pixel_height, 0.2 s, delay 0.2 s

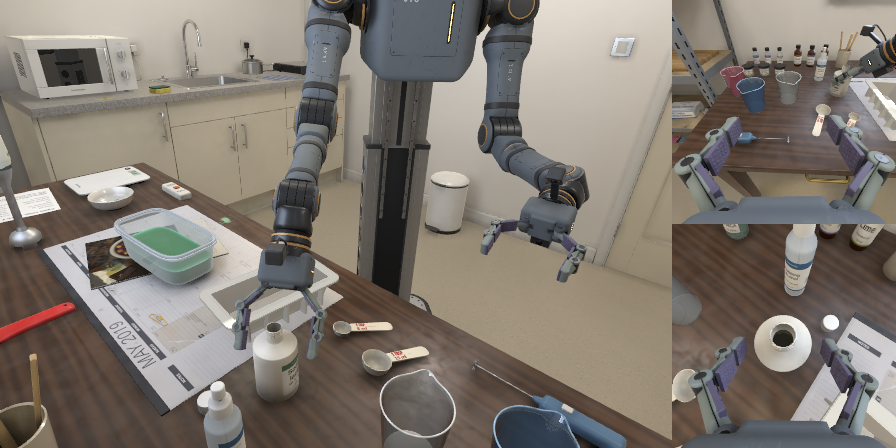R -79 431 437, -10 75 -65, -99 0 15, 95. L 295 330 528, -62 28 -74, -77 0 64, 106. Camera 501, 1 45 89, 100 -2 0

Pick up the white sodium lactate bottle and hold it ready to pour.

R275349069500500500461 L520262171
